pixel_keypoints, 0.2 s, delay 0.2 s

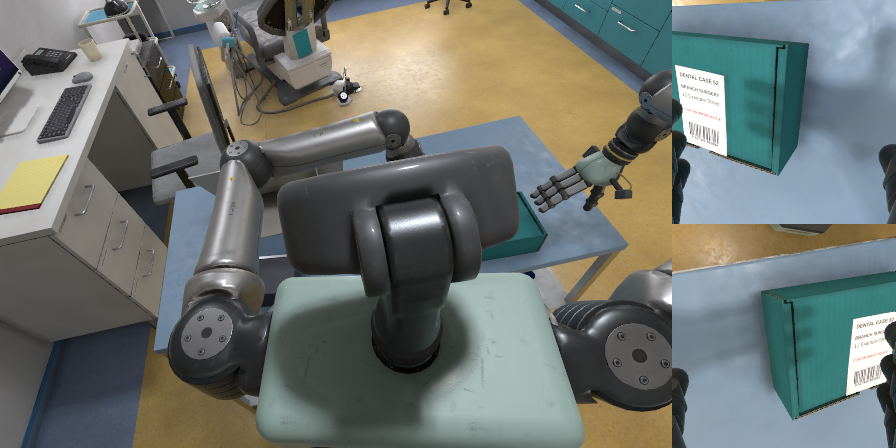R 561 -52 886, -25 63 74, -96 -8 -26, 126, tips 0 -76 145, 23 73 147, 0 73 147, -23 73 147. L 255 -24 908, 49 50 72, -86 38 32, 126, tips 0 75 145, 23 -74 147, 0 -74 147, -23 -74 147. Base. Camera 893, -13 -61 -78

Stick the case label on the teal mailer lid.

R803379447782444453734434451t500500500i500500500m500501500r500500500 L561426452551488457608452455t500500500i500500501m500500500r500501500 B500500500
